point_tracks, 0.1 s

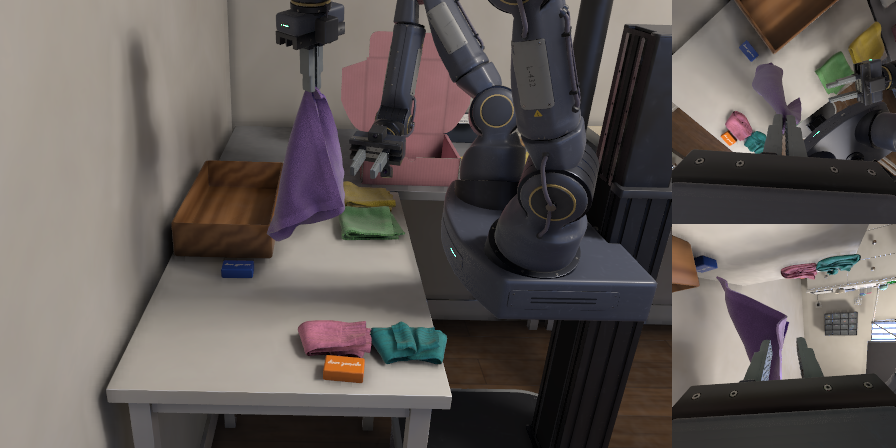R 56 -107 1234, -33 56 -76, 94 16 -29, 31. L -40 -235 1027, -1 82 57, 67 -42 62, 4. Base. Camera 1371, 3 -91 -42
0: (379.8, 141.7, 1.326)
1: (350.9, 167.4, 1.242)
2: (375.4, 171.0, 1.227)
10: (309.8, 7.7, 0.959)
11: (315.8, 79.6, 1.035)
12: (305.8, 83.6, 1.020)
base: (0.000, 0.000, 0.000)

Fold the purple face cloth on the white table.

0: (379.7, 142.5, 1.325)
1: (352.1, 167.9, 1.238)
2: (376.8, 171.3, 1.225)
10: (307.1, 7.4, 0.959)
11: (316.2, 79.5, 1.033)
12: (303.9, 83.4, 1.020)
